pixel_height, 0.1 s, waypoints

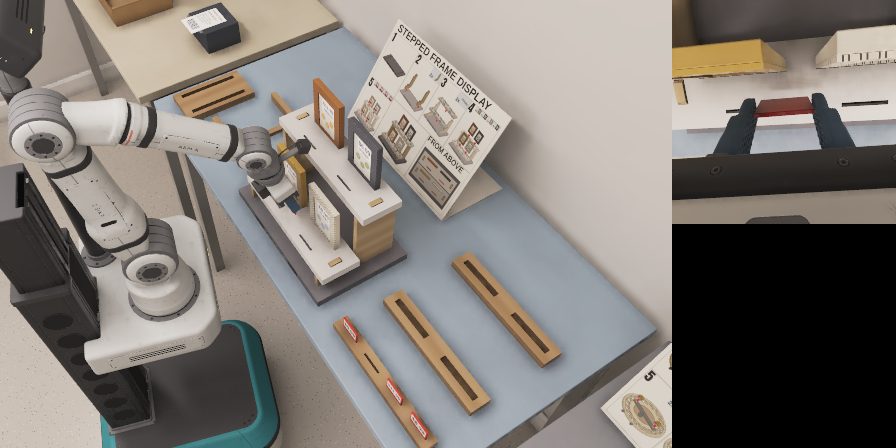R -111 1120 919, 23 95 22, 53 7 -84, 49. Base. Camera 1252, 0 80 60, 100 0 0

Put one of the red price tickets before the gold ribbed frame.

R272187124505499499486 B500500500
